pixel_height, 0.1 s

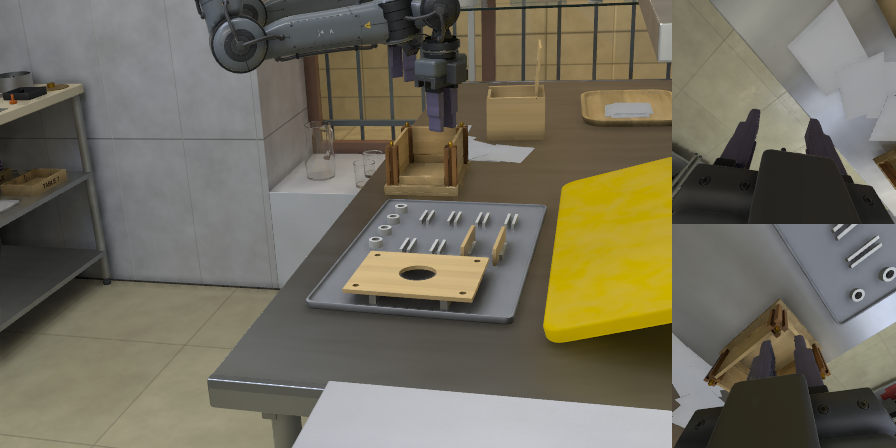R 171 385 1568, 0 100 0, -72 0 -70, 26. L 135 382 2065, 0 100 0, 40 0 -92, 56. Base. Camera 523, -2 34 94, 100 7 0

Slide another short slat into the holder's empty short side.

R445129139500519500500 L402073142 B500500500
